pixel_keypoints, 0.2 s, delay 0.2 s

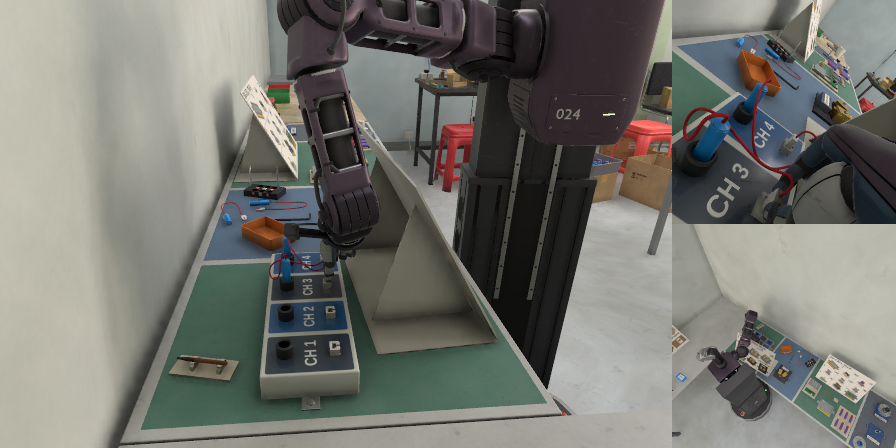R -13 82 784, -9 87 49, -5 -50 87, 0, tips 13 31 103, 13 49 105, 6 38 53, -9 36 47, -18 35 43. Base. Camera 460, 0 -91 -41

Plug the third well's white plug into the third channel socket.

R498484504491583500491570506t504531483i507467480m500500500r500500500l501499501 B500500500
